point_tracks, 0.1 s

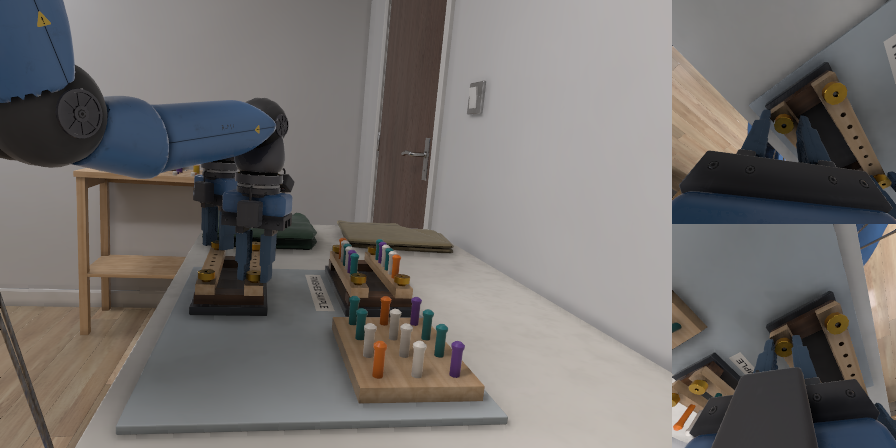R -125 74 749, -7 98 18, -98 -10 15, 25. L -225 32 931, -7 98 18, 79 16 -59, 38. Base. Camera 1067, 7 -98 -18
0: (257.4, 193.5, 0.727)
1: (268.1, 272.6, 0.745)
2: (240.1, 269.3, 0.752)
10: (218.8, 177.3, 0.909)
11: (227.1, 242.8, 0.914)
12: (207.5, 237.3, 0.948)
base: (0.000, 0.000, 0.000)

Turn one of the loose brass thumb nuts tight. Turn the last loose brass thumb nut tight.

0: (257.4, 193.6, 0.728)
1: (272.9, 273.3, 0.744)
2: (235.5, 268.9, 0.753)
10: (218.8, 177.4, 0.909)
11: (227.1, 243.0, 0.914)
12: (207.5, 237.4, 0.948)
